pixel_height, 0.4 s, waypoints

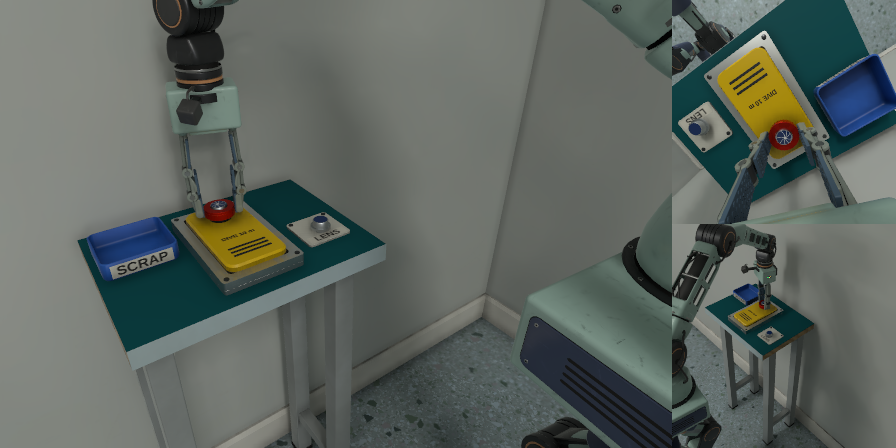R -188 343 658, 1 100 -1, -95 0 -31, 47. Camera 406, 0 51 86, 100 0 0

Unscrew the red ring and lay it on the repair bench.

R217199062499397501493
